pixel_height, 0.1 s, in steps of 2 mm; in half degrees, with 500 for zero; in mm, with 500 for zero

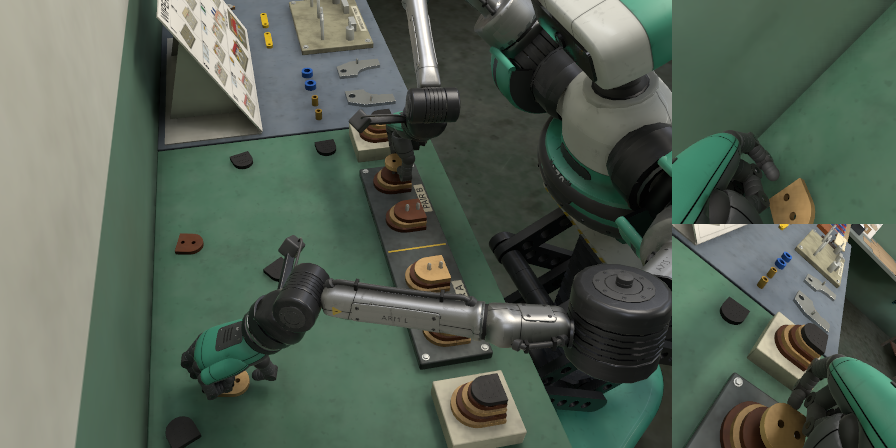R 99 710 844, 1 100 0, -17 0 99, 23, tips 17 21 106, 17 73 108, 6 45 65, -10 42 58, -22 41 52. L -151 750 451, 0 100 -1, 100 0 -1, 35, tips 15 -13 111, 15 -81 112, 6 -43 74, -10 -40 66, -21 -39 59. Camera 1624, -1 71 70, 100 1 0

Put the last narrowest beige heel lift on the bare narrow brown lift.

R398166456501500500485t500502499i501495499m500500500r500500500l500500500 L232380432501500500495t501496496i501504496m500500500r500500500l500500500
